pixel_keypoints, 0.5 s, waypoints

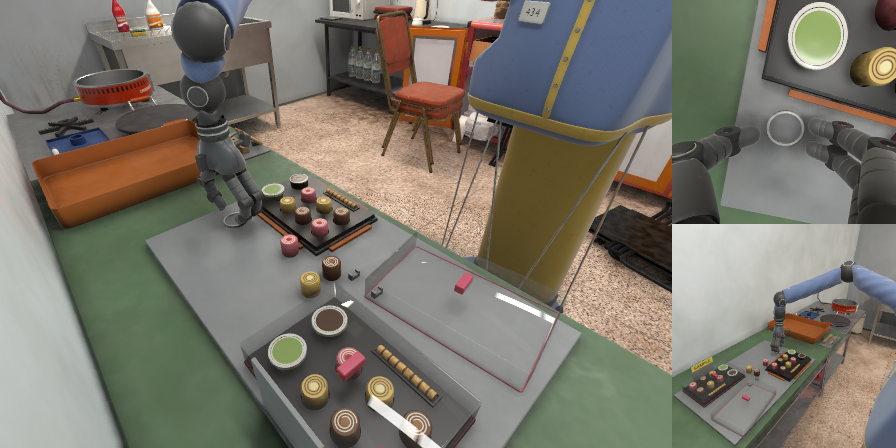R -231 -30 800, 3 80 60, 81 33 -49, 57, tips 0 -41 166, 15 39 167, -15 39 166. Camera 490, -2 -80 -60

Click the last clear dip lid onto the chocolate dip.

R387415509387477507409494507t500500500i500500500m500500500
